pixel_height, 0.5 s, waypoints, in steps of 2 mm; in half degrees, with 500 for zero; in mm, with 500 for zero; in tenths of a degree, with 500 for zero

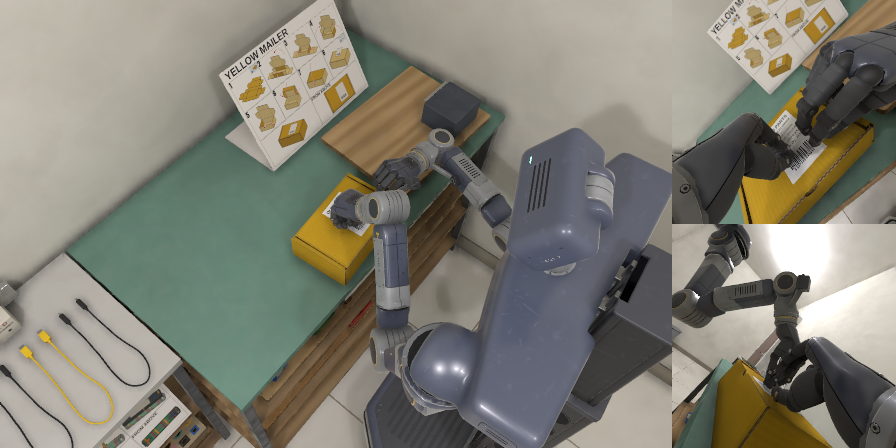R 103 1149 779, -67 48 -57, -28 -87 -41, 20, tips 16 29 125, 24 64 125, 6 64 125, -10 40 66, -21 39 60. L 44 1167 739, 0 100 1, 64 0 -77, 0, tips 13 -42 123, 21 -48 125, 4 -50 125, -12 -51 122, -27 -53 109. Base. Camera 2039, 0 85 53, 100 0 0

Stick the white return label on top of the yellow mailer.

R386190456500498500501t500500500i500499501m500500500r500500500l500500500 L357223434499500500500t503490497i499504498m500502499r500500500l500499500 B500500500
